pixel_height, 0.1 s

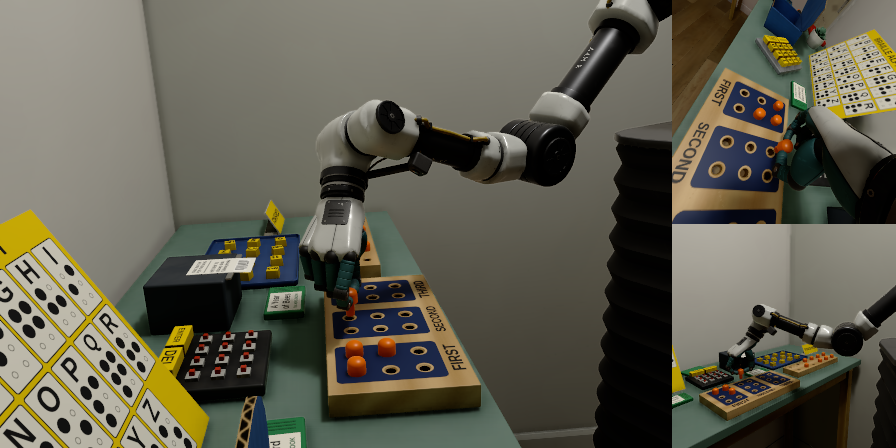R 0 296 658, 0 100 0, -24 0 -97, 8, tips 18 31 106, 18 62 108, 7 45 65, -10 42 58, -22 41 52. Base. Camera 365, -2 27 96, 100 6 0

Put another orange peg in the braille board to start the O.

R349313055500500500496t500502499i501496498m500500500r500499501l500500500 B500500500
